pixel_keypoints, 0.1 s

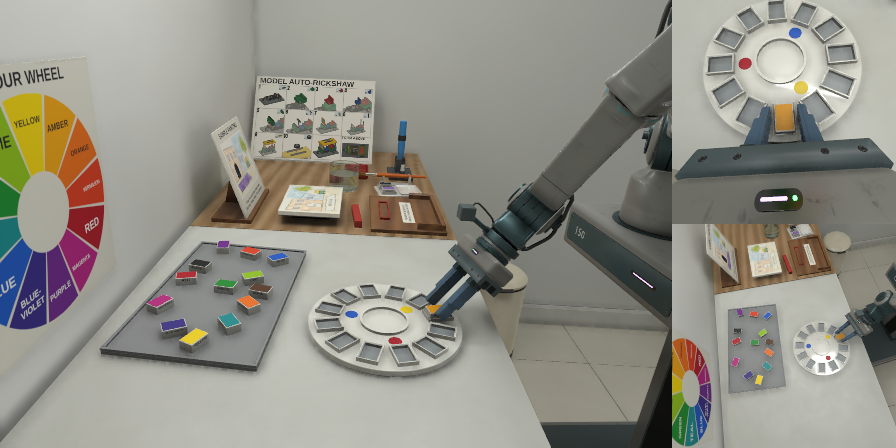R 175 137 824, -67 73 16, -21 -39 90, 34. Base. Camera 463, 4 -93 -37

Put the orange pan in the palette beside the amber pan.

R651540498
